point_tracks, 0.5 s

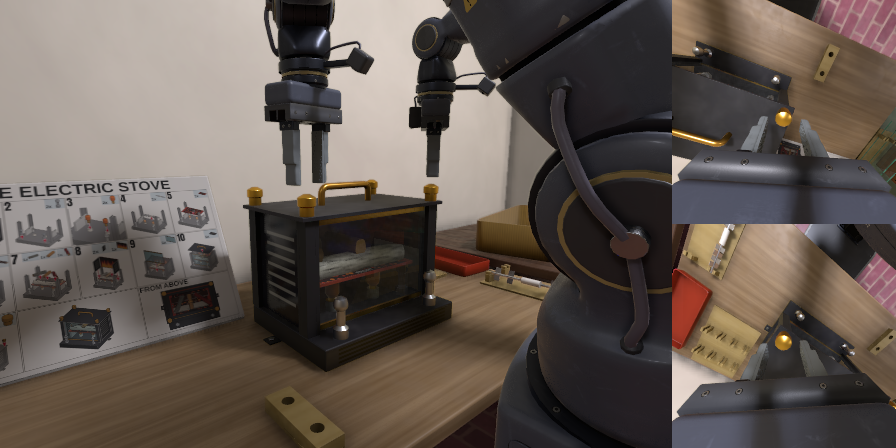R 179 -101 730, 1 98 18, -21 18 -96, 45. L -41 -69 557, 1 98 18, -60 15 -79, 45. Base. Camera 311, -1 -98 -18
0: (433.9, 102.0, 0.708)
1: (430.9, 168.2, 0.761)
2: (431.9, 169.8, 0.699)
10: (303.9, 86.6, 0.536)
11: (290.1, 176.0, 0.532)
12: (320.2, 173.7, 0.583)
base: (0.000, 0.000, 0.000)

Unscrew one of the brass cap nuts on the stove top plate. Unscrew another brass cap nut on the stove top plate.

0: (433.1, 120.2, 0.716)
1: (429.9, 184.6, 0.768)
2: (430.8, 187.5, 0.705)
10: (304.1, 111.2, 0.543)
11: (290.4, 199.7, 0.538)
12: (320.3, 195.3, 0.590)
